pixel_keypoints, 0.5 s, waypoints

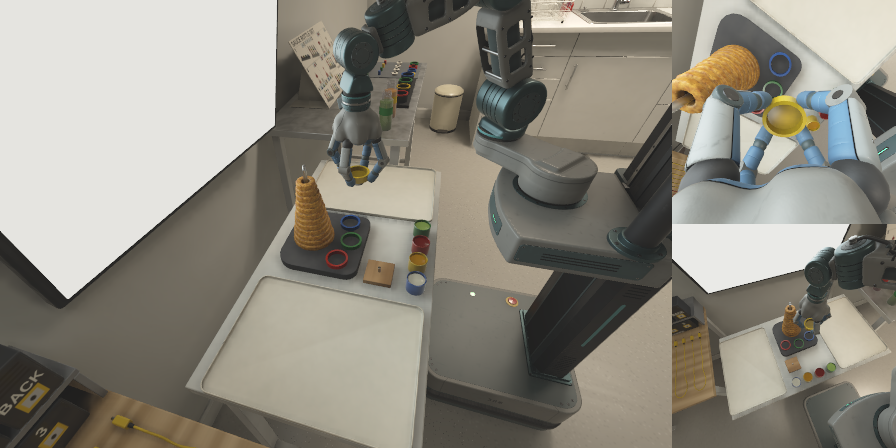R 52 -125 741, 6 75 66, 88 27 -39, 51, tips 0 -35 157, 36 0 158, 0 36 158, -35 0 157. Base. Camera 632, -6 -74 -67

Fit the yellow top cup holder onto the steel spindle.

R476305419469385416494386442t500512496i482500493m500480493r517500494 B500500500
